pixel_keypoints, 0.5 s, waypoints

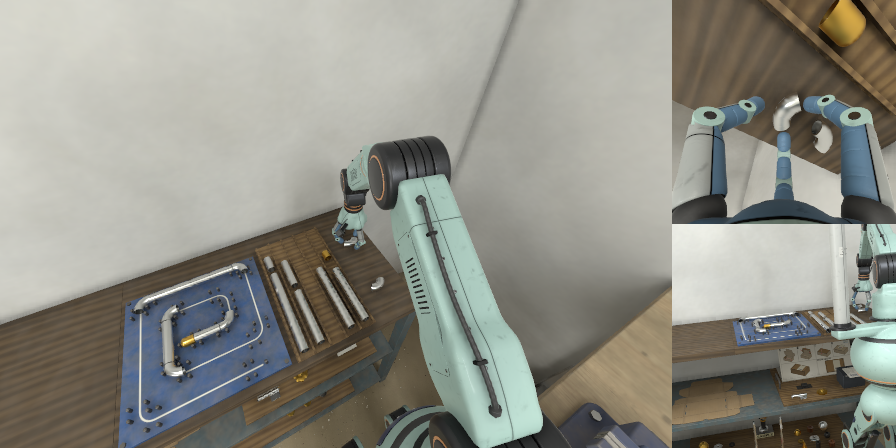R 53 55 923, 0 71 71, -52 -60 60, 52, tips 0 -34 147, 29 17 147, -29 17 147. Base. Camera 1528, 0 -70 -71

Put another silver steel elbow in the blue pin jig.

R516490514521538510508515516t500500500i500500500m500500500
